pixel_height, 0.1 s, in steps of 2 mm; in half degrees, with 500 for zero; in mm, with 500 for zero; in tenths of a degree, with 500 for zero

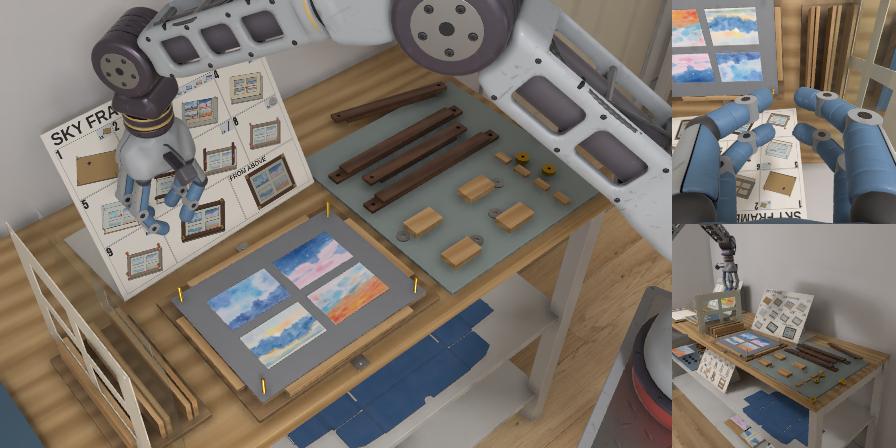R -221 812 815, 0 100 1, -77 0 -64, 17, tips 18 -17 147, 18 17 146, -18 16 146, -18 -17 146. Base. Camera 1919, 0 72 70, 100 0 0

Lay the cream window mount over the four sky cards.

R165211553500500500500t500500499i500500500m500500500r500500500 B516542500
